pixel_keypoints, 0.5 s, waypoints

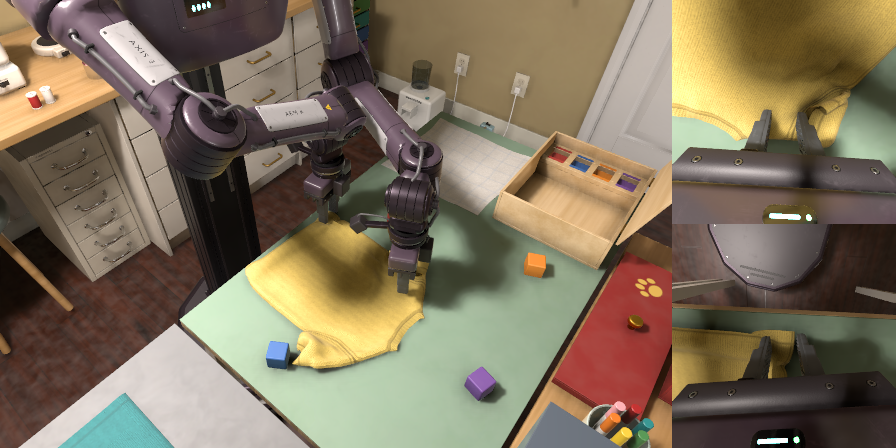R -17 -26 1063, 0 70 71, 54 -60 59, 30. L 132 107 921, 6 70 71, 26 -70 67, 30. Base. Camera 759, -1 -70 -72

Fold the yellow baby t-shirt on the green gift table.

R489423496485493500495478493 L570514512569562510565591511 B500500500
